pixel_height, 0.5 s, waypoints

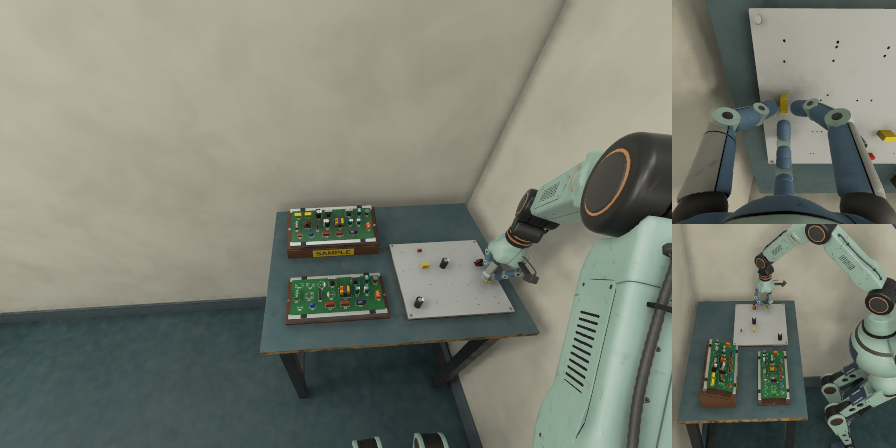R 442 650 419, 0 100 0, -90 0 44, 19, tips 0 -18 146, 15 9 147, -15 8 146. Base. Camera 685, 0 73 69, 100 0 0

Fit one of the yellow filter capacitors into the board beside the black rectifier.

R488276018500499500501t500500500i500500500m500500500 B500500500
